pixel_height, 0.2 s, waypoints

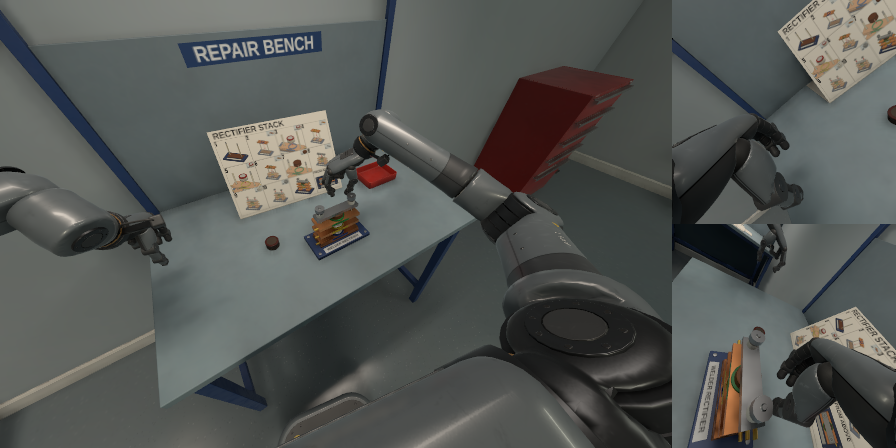R 14 435 543, 0 100 0, -100 0 4, 26, tips 16 28 123, 26 71 125, 6 70 124, -13 40 66. L -404 422 314, 0 100 1, 46 0 -89, 53, tips 17 -11 123, 27 -81 125, 6 -81 124, -13 -40 66. Base. Head -20 47. Camera 593, 0 73 68, 100 0 0

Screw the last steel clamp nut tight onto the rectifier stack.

R345191158500500500505t499494501i500500500m500500500r500500500 L162247172500500500500t500500500i500499500m500499500r500500500 B500500500 E501500
